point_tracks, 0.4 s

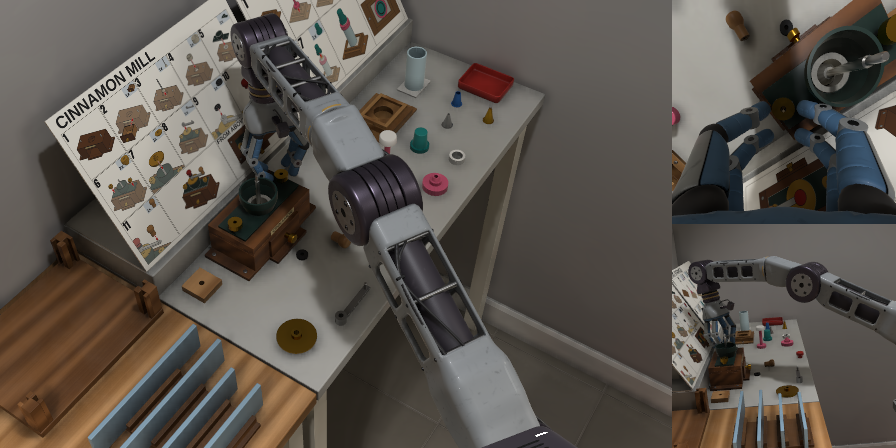R -107 -103 1551, 8 79 61, -92 28 -26, 29, tips 18 -22 146, 18 22 146, -18 20 146, -18 -21 146. Camera 1194, 1 -66 -75
0: (268.3, 109.3, 1.478)
1: (289.0, 163.2, 1.557)
2: (263.8, 170.3, 1.545)
3: (0.018, -0.022, 0.146)
4: (0.018, 0.022, 0.146)
5: (-0.018, 0.020, 0.146)
6: (-0.018, -0.021, 0.146)

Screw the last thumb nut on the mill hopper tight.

0: (268.3, 109.4, 1.478)
1: (286.6, 164.0, 1.556)
2: (265.9, 169.8, 1.546)
3: (0.018, -0.017, 0.146)
4: (0.018, 0.019, 0.146)
5: (-0.018, 0.017, 0.146)
6: (-0.018, -0.018, 0.146)
